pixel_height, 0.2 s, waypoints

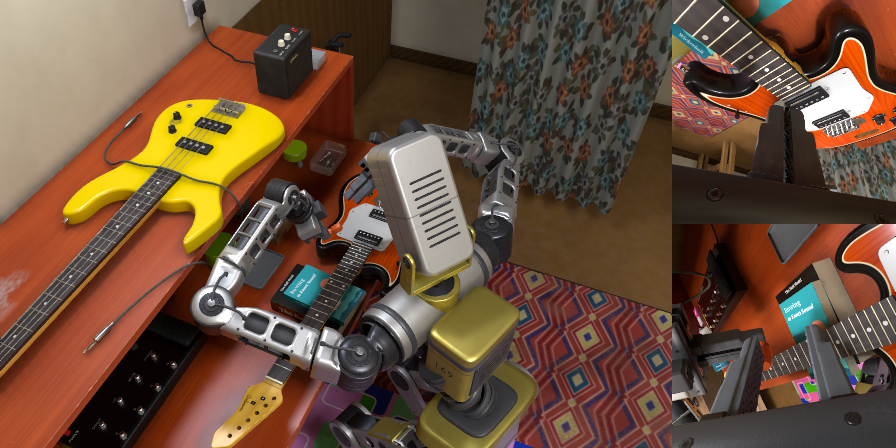R 12 1124 1142, -68 67 -30, 51 73 46, 34. L -61 1164 1057, 40 88 25, -25 -15 96, 3. Base. Camera 1368, -2 73 68, 100 3 0

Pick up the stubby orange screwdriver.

R354194256489499503500 L329221214495475492497
